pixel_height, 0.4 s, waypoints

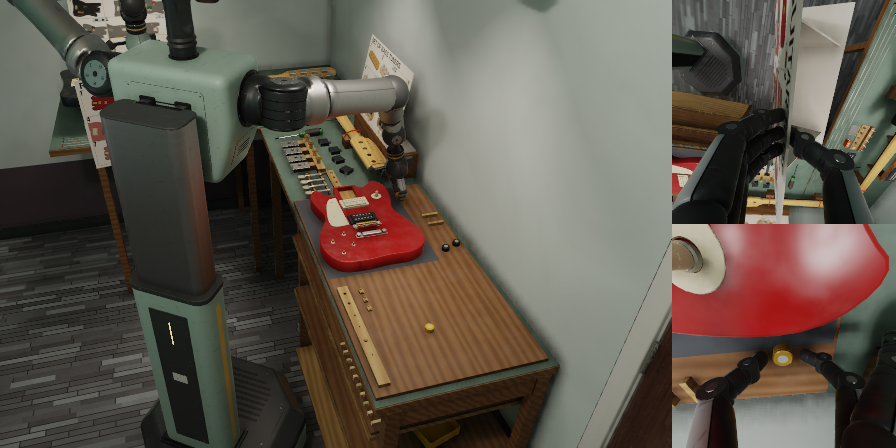R 242 1091 1705, 15 99 6, -26 -2 96, 35, tips 0 -27 145, 23 102 129, 0 25 146, -23 103 129. L -600 721 1793, -3 100 7, -42 -7 91, 0, tips 0 9 144, 23 -7 146, 0 -6 146, -23 -6 145. Base. Camera 1122, 1 59 81, 100 -2 0

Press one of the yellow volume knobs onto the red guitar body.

R398192029500500500479t500507500i500500501m500493501r500500500 L143074402500500500500t500478487i500513494m500514493r500514493 B500500500
